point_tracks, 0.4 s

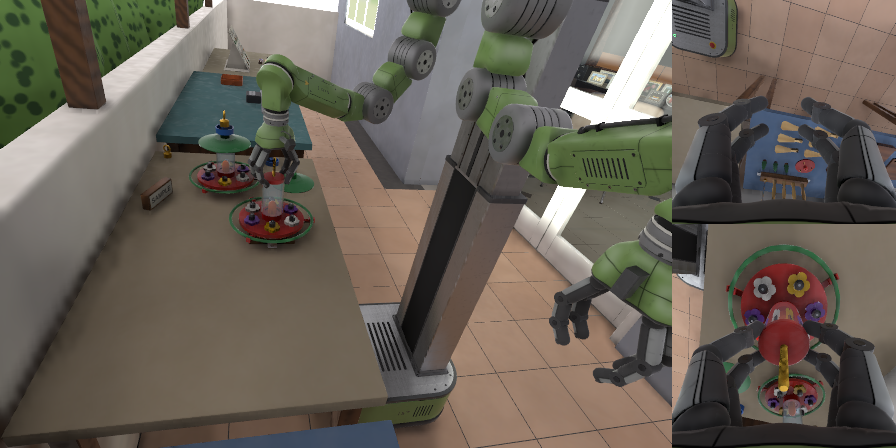R -163 -120 958, -13 83 54, -82 22 -53, 41, tips 19 -29 146, 18 28 146, -18 28 146, -18 -28 146. L 314 153 447, -14 83 54, 38 55 -75, 36, tips 18 26 147, 18 -26 147, -18 -26 147, -18 26 147. Base. Camera 611, 13 -83 -54
0: (274.4, 132.9, 0.893)
1: (283.0, 175.4, 0.974)
2: (261.9, 179.0, 0.941)
3: (0.019, -0.029, 0.146)
4: (0.018, 0.028, 0.146)
5: (-0.018, 0.028, 0.146)
6: (-0.018, -0.028, 0.146)
10: (651.9, 274.3, 0.382)
11: (614.3, 368.0, 0.426)
12: (572.6, 330.9, 0.468)
13: (0.018, 0.026, 0.147)
14: (0.018, -0.026, 0.147)
15: (-0.018, -0.026, 0.147)
16: (-0.018, 0.026, 0.147)
base: (0.000, 0.000, 0.000)

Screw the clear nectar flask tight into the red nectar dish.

0: (274.6, 130.9, 0.890)
1: (284.2, 173.5, 0.973)
2: (260.8, 177.4, 0.937)
3: (0.019, -0.032, 0.146)
4: (0.018, 0.031, 0.146)
5: (-0.018, 0.031, 0.146)
6: (-0.018, -0.032, 0.147)
10: (651.9, 274.1, 0.382)
11: (614.4, 367.9, 0.426)
12: (572.7, 330.8, 0.468)
